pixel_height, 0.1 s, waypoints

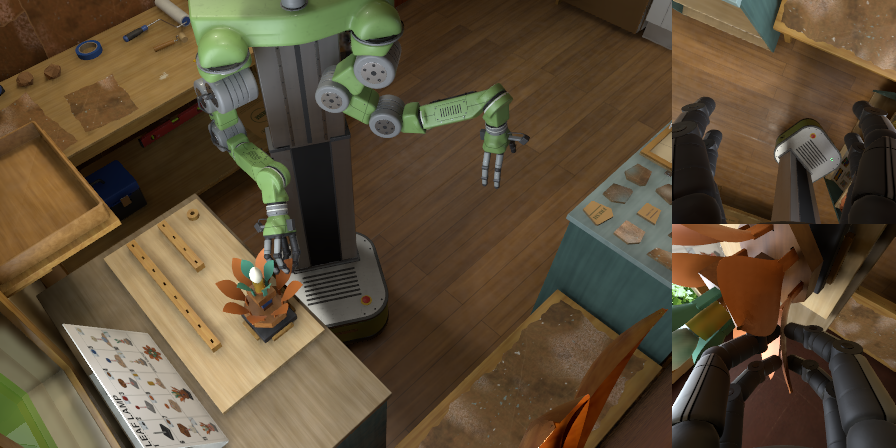R -228 1358 876, 8 61 -79, 55 63 55, 2, tips 19 -10 146, 18 8 146, -18 8 146, -18 -10 146. L 410 1331 1201, 20 98 -5, -47 5 -88, 126, tips 18 74 147, 18 -74 147, -18 -74 147, -18 74 147. Base. Camera 1540, -5 80 60, 100 6 0

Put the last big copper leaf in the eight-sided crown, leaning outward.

R283268181500500500504t500497500i500504500m500504500r500497500 L498165210500500500500 B500500500
